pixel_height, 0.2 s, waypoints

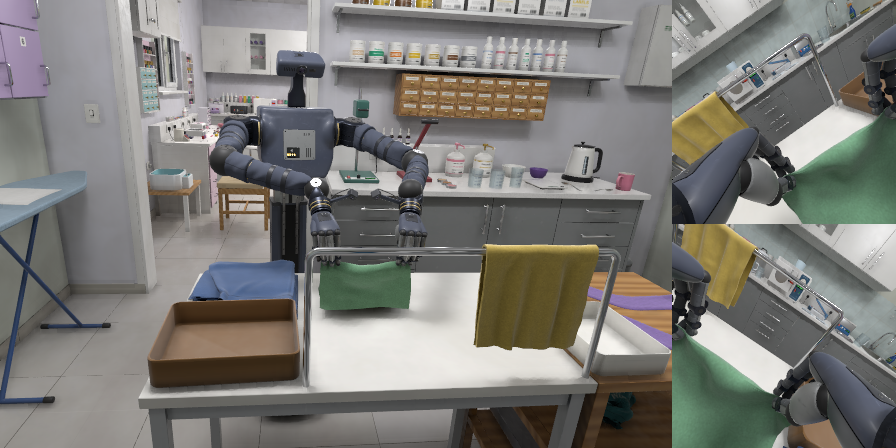R 15 445 1054, 15 96 -23, 14 -25 -96, 0, tips 17 38 125, 22 52 126, 5 53 126, -13 47 122, -28 49 109. L 194 443 1065, -12 96 -25, 0 25 97, 0, tips 15 -34 125, 21 -50 126, 5 -50 124, -13 -47 122, -27 -49 109. Base. Camera 614, 1 31 95, 100 -4 0

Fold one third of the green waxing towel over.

R335251197495499500499t502532485i497480491m500491495r500501500l500501500 L401251198495500500499t504468485i498519491m500507496r500500500l500499500 B500500500
